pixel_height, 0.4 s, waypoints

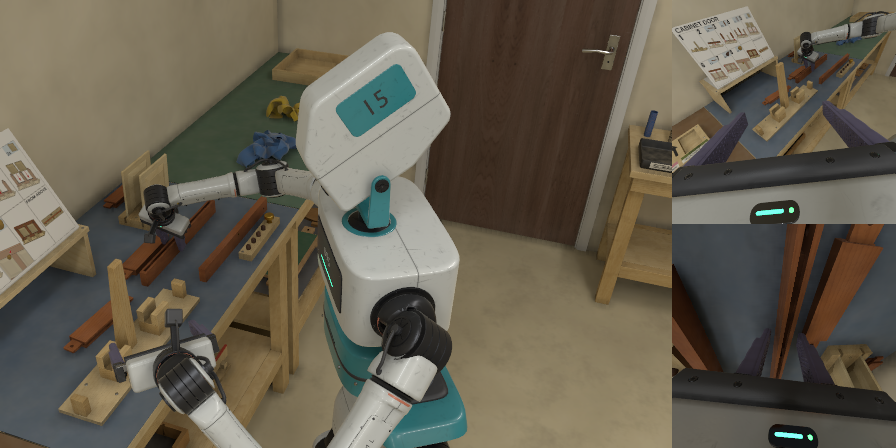R -441 1154 1593, -3 87 49, -93 -21 31, 44. L -297 841 871, -40 44 80, 89 0 45, 128. Base. Camera 1194, 1 56 83, 100 -2 0

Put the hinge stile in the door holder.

R172241040500500500456 L154338353 B500500500
